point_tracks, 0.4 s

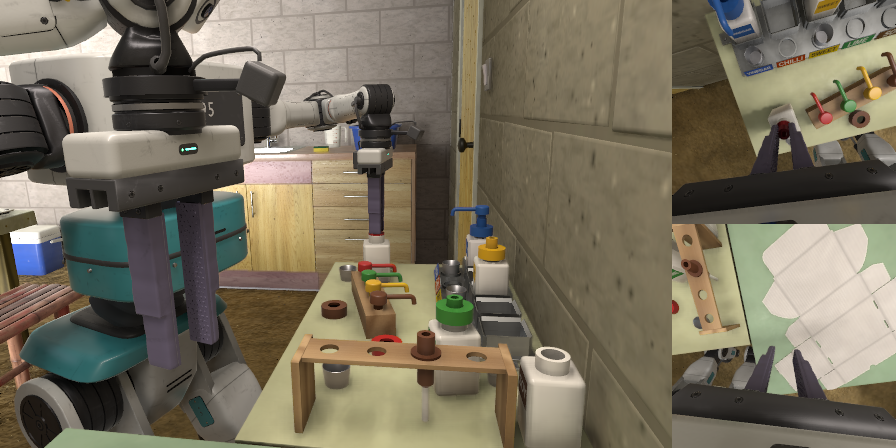R -122 92 392, 3 97 23, -44 22 -87, 34. L 86 5 1027, 3 97 23, -29 23 -93, 18. Base. Camera 359, -3 -97 -23
0: (167.2, 190.2, 0.365)
1: (206.0, 324.1, 0.416)
2: (158.4, 352.3, 0.369)
10: (375.1, 168.6, 1.000)
11: (373.6, 227.5, 1.010)
12: (377.4, 223.3, 1.045)
base: (0.000, 0.000, 0.000)

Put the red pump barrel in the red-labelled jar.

0: (167.1, 190.3, 0.365)
1: (205.8, 324.1, 0.416)
2: (158.3, 352.3, 0.369)
10: (375.0, 168.9, 1.000)
11: (372.9, 228.6, 1.002)
12: (378.3, 222.7, 1.052)
